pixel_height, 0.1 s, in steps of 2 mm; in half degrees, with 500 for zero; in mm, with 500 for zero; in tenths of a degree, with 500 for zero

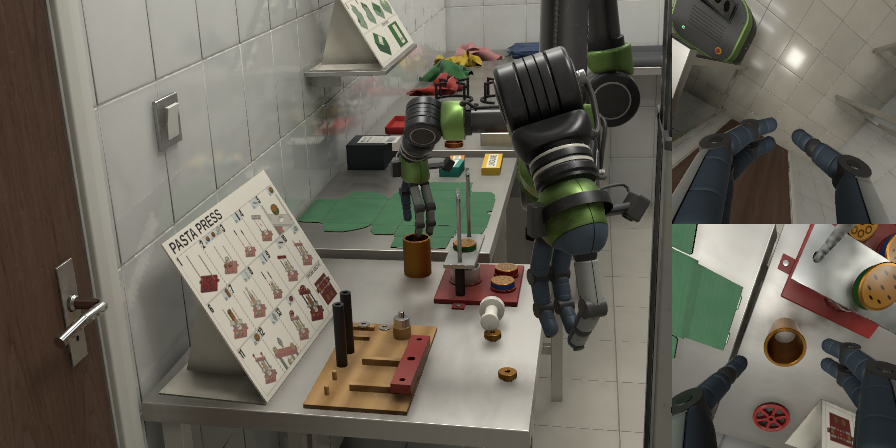R 122 627 1846, 0 100 0, 27 0 -96, 81, tips 0 -49 145, 12 49 147, -12 48 147. L 204 410 855, 0 100 0, 25 0 -97, 16, tips 0 17 146, 12 -16 146, -12 -16 146. Base. Camera 1522, -2 32 95, 100 7 0

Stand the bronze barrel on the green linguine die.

R414223444500500500495t500505500i500495500m500496500 L567326556500500500501t500500500i500500500m500500500 B500500500
